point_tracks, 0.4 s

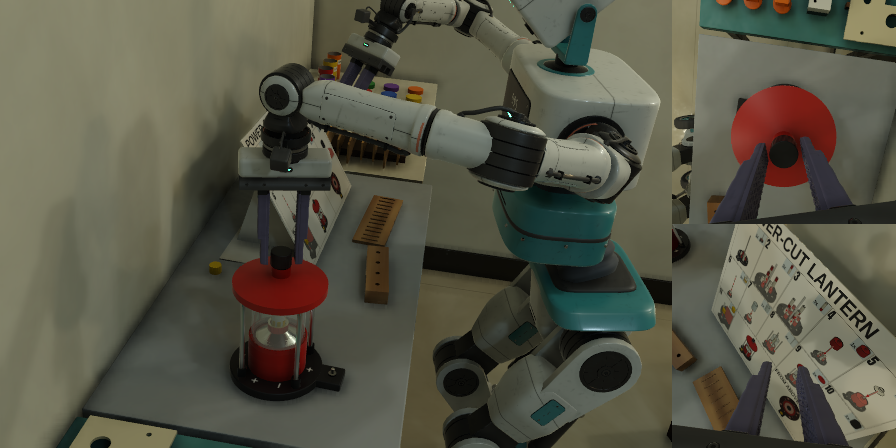R 5 -243 1655, -49 86 12, -58 -43 69, 30. L -82 45 1149, -7 87 49, -99 0 -14, 40. Base. Camera 819, 7 -88 -48
0: (364.8, 61.9, 1.641)
1: (344.1, 114.7, 1.637)
2: (330.6, 107.2, 1.672)
10: (283.0, 181.5, 1.091)
11: (260.3, 253.1, 1.145)
12: (300.1, 252.8, 1.153)
base: (0.000, 0.000, 0.000)

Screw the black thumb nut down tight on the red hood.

0: (364.7, 61.8, 1.641)
1: (344.0, 114.6, 1.637)
2: (330.5, 107.1, 1.672)
10: (283.2, 181.5, 1.091)
11: (275.5, 255.4, 1.143)
12: (285.1, 250.9, 1.156)
